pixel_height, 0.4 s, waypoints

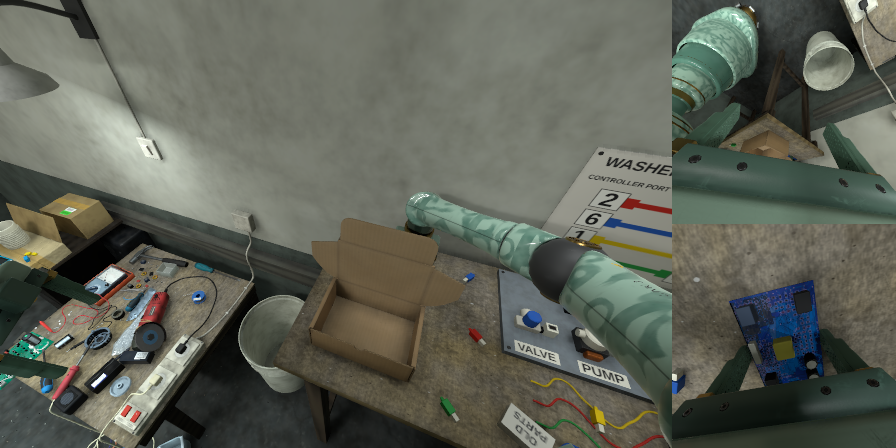R 203 602 485, -1 100 1, -93 -1 35, 89. L -409 408 200, 41 91 10, -24 0 97, 110. Base. Head -13 42. Camera 614, 0 67 74, 100 0 0

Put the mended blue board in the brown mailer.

R407265014500500501490 L072331205 B500500500 E501500
